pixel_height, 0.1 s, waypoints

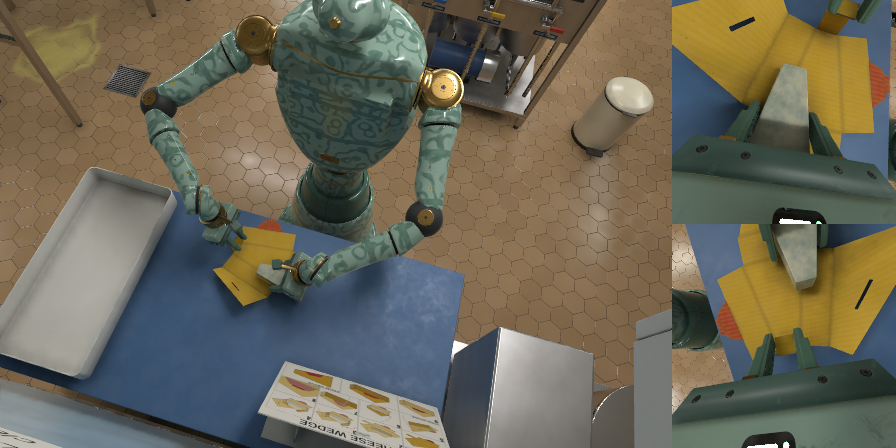R -192 1229 533, 40 91 -14, -34 0 -94, 27. L -77 1268 444, -54 82 19, 33 0 95, 64. Base. Camera 1292, 6 90 44, 100 -7 0

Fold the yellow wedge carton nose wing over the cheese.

R239242052501500501497 L278276022499499500493 B500500500
